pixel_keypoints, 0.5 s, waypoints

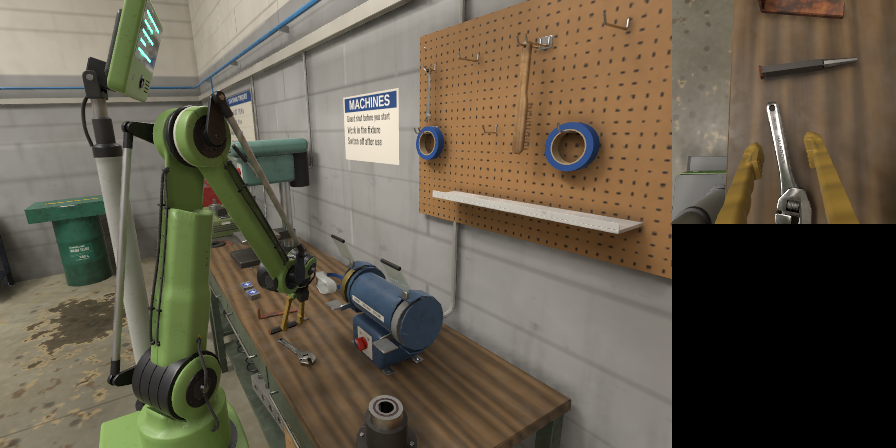R -149 337 1276, -16 85 50, 78 -20 59, 46. Camera 744, -5 -97 -26

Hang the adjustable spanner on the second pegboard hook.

R460609502
